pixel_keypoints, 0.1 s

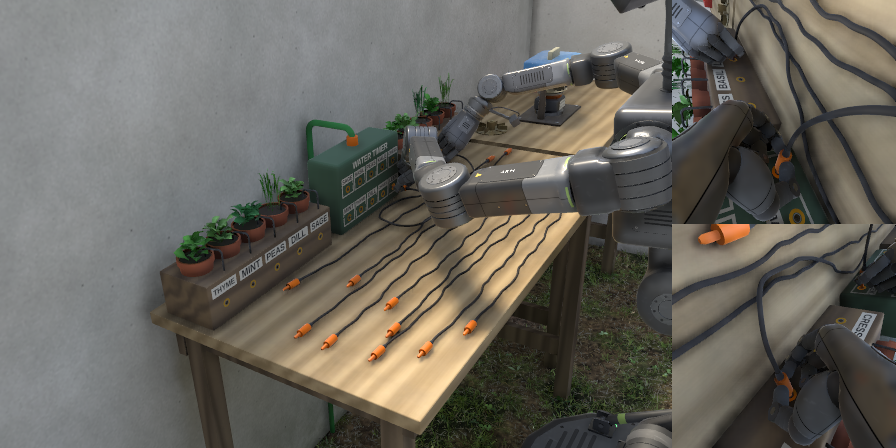R 312 -196 1915, -36 45 82, -47 67 -58, 2, tips 18 34 106, 19 58 108, 6 44 64, -10 43 56, -22 42 51. L 163 -88 1721, -49 61 62, -58 31 -76, 2, tips 19 -34 107, 19 -58 108, 6 -44 63, -10 -43 56, -22 -41 51. Base. Camera 1524, -6 -89 -44

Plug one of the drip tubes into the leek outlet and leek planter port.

R629360501608393500606397502t502523486i504479485m500501499r500499500l501499501 L588401500560448502563446499t502476485i505521485m500499499r500500500l500500500
